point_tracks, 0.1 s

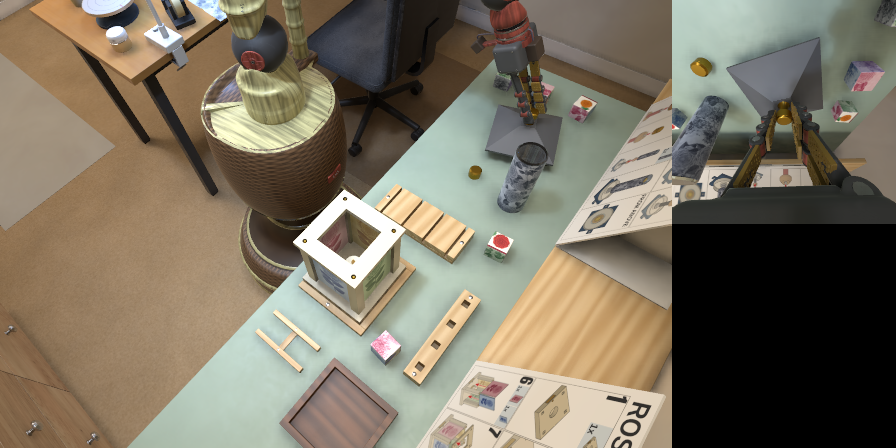R 426 -249 973, 45 66 59, 59 -72 36, 24. Camera 848, -9 -51 -86
0: (518.6, 60.7, 0.901)
1: (525.7, 115.6, 0.965)
2: (534.3, 102.8, 0.981)

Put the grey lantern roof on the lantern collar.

0: (523.8, 40.7, 0.860)
1: (531.4, 98.3, 0.924)
2: (538.7, 88.3, 0.937)
